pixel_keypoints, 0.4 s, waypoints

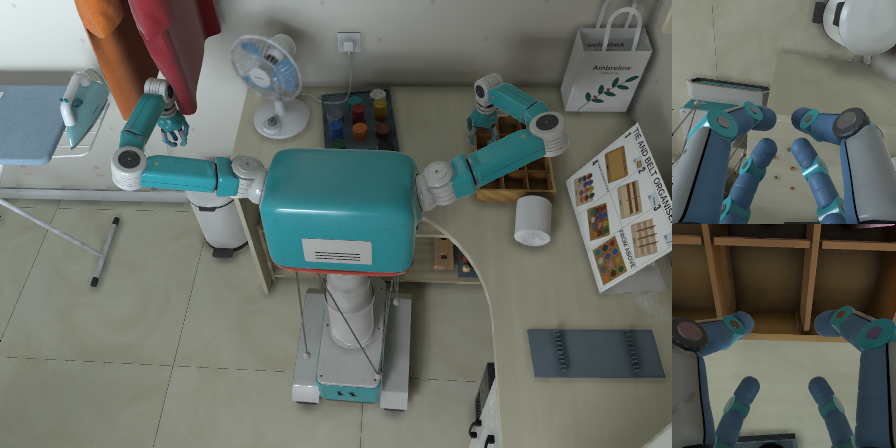R 478 -290 2026, 7 58 81, -74 58 -34, 59, tips 0 -36 123, 36 0 123, 0 36 123, -36 0 123. L -509 -271 1987, 6 59 81, -73 -52 44, 20, tips 0 17 123, 17 0 123, 0 -17 123, -17 0 123. Base. Camera 1621, -7 -58 -81

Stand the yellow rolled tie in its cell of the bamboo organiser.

R606303526611332526595353524t500499500i500500500m500500500r500500500 L333334500340371499346377501i500500500m500500500r501500500 B500500500
